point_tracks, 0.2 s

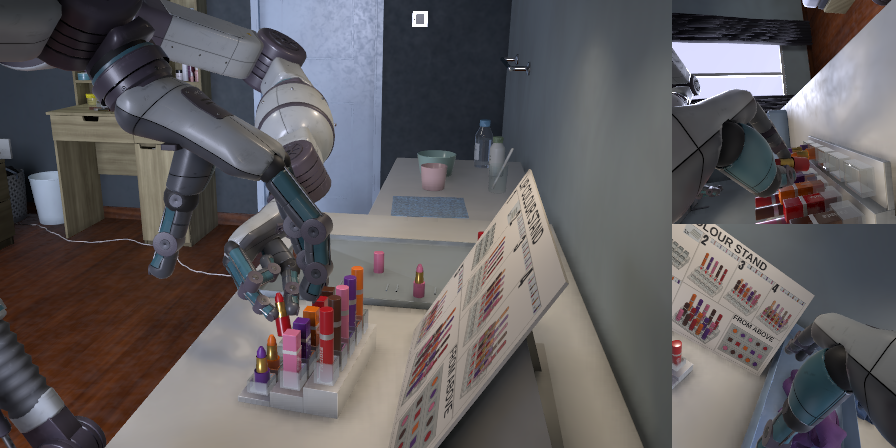R -88 38 587, 0 96 29, 97 7 -22, 119, tips 21 -14 152, 30 130 154, 6 130 155. L -79 111 906, 39 76 -52, 86 -9 51, 2, tips 21 -41 153, 24 -71 155, 9 -56 79. Base. Camera 462, 0 -96 -30
0: (229.1, 130.8, 0.552)
1: (163.5, 259.7, 0.602)
2: (311.2, 272.3, 0.572)
3: (0.021, -0.014, 0.152)
4: (0.030, 0.130, 0.154)
5: (0.006, 0.130, 0.155)
10: (249.4, 236.6, 0.968)
11: (284.5, 303.2, 0.912)
12: (270.2, 305.6, 0.901)
13: (0.021, -0.041, 0.153)
14: (0.024, -0.071, 0.155)
15: (0.009, -0.056, 0.079)
base: (0.000, 0.000, 0.000)

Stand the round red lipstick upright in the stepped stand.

0: (229.1, 130.6, 0.552)
1: (163.6, 259.3, 0.603)
2: (311.2, 272.0, 0.572)
10: (248.7, 248.1, 0.974)
11: (283.5, 314.7, 0.916)
12: (270.0, 317.0, 0.905)
13: (0.023, -0.050, 0.150)
14: (0.026, -0.062, 0.152)
